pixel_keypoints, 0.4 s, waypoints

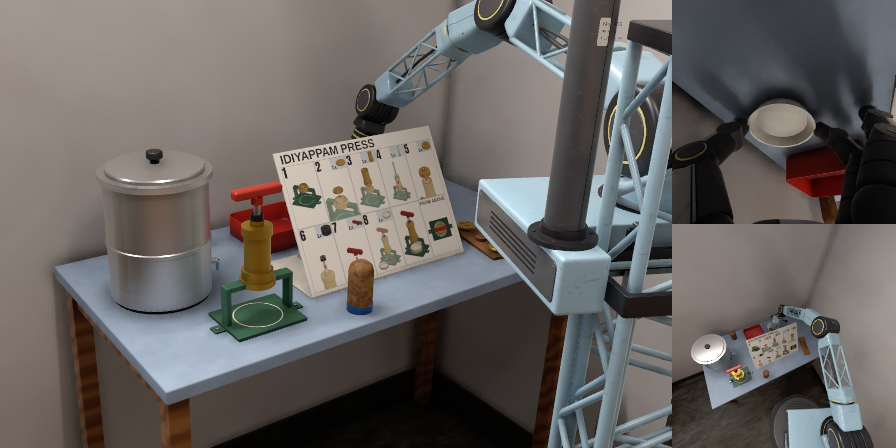R -1 -44 2025, -36 87 32, 10 38 -92, 86, tips 0 -59 176, 30 104 172, 0 50 178, -30 105 171. Camera 768, 3 -92 -38

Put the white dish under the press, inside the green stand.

R514369476497426477496444482t500506500i500496502m500493499r500495502
